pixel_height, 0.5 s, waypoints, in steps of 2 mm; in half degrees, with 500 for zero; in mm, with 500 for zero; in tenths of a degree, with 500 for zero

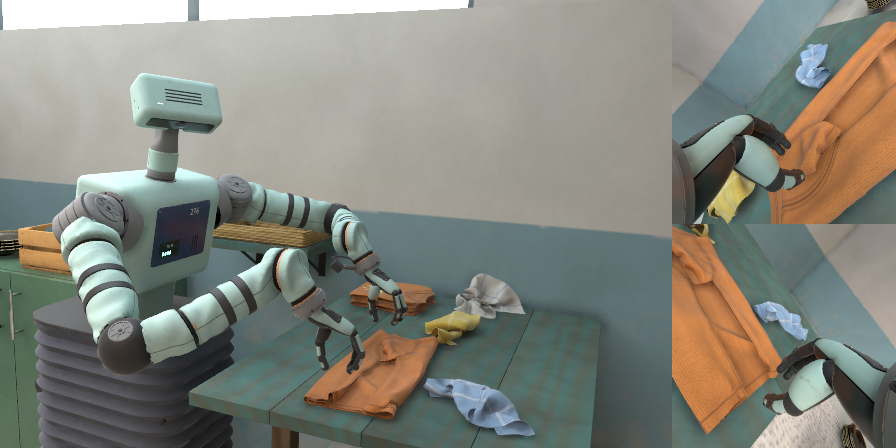R 15 437 1079, 0 100 0, 100 0 -7, 31, tips 12 17 104, 18 61 105, 3 61 105. L 123 441 1369, 0 100 0, -91 0 41, 31, tips 13 -18 104, 18 -61 105, 4 -62 105. Base. Camera 1324, 0 16 99, 100 -3 0

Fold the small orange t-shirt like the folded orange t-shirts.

R339366442500500500501t500500500i500501500m500501500 L386319440500500500499t500501500i501499500m500500499 B539499501
